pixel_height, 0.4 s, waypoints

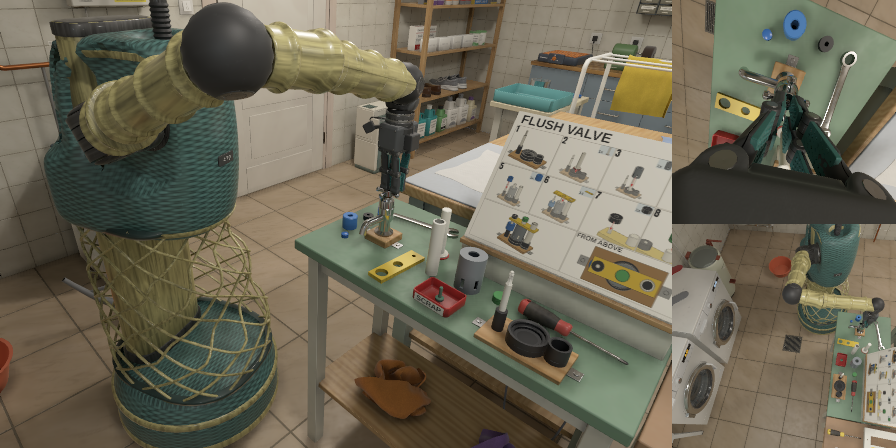R 150 426 980, 0 100 0, 68 0 73, 8. Camera 587, 2 48 88, 100 -3 0

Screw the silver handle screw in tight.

R388183161500598500498
